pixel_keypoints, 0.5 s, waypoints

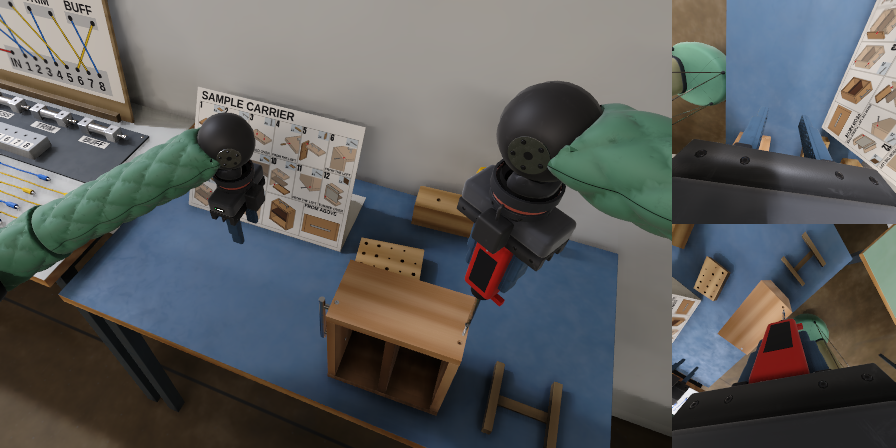R 189 53 591, 0 65 76, 61 60 -51, 42. L -171 6 913, 0 65 76, 38 -71 60, 44. Base. Camera 931, 0 -65 -76

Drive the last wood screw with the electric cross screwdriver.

R676483537634557526666597536 L399435500 B500500500
